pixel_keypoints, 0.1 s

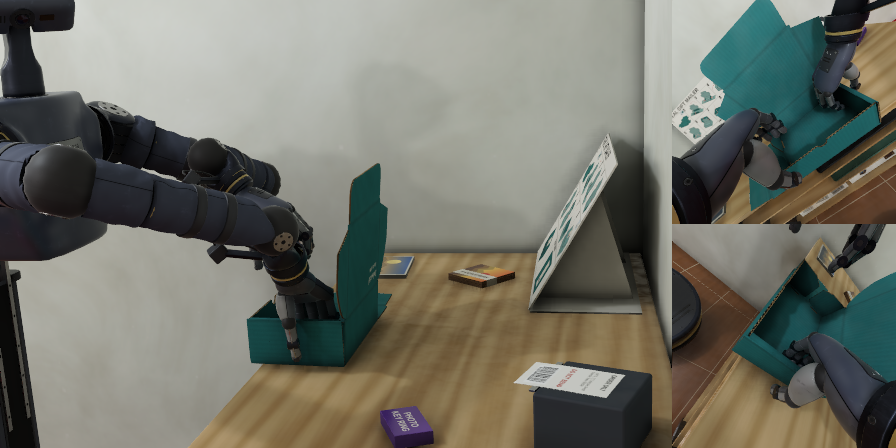R -55 196 1412, 10 99 5, 29 -8 95, 32, tips 15 23 125, 21 70 125, 4 71 125, -12 71 121, -28 72 109. L -100 63 1567, 20 97 15, -90 12 41, 67, tips 15 -6 125, 21 -88 126, 4 -88 125, -13 -89 122, -27 -89 109. Base. Camera 510, -6 -98 -21

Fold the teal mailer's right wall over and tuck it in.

R457573499459690498471679501t500500500i500500500m500500500r500500500l500500500 L429453500420557501466548500t500502500i500499500m500499500r500499500l499497499 B500500500
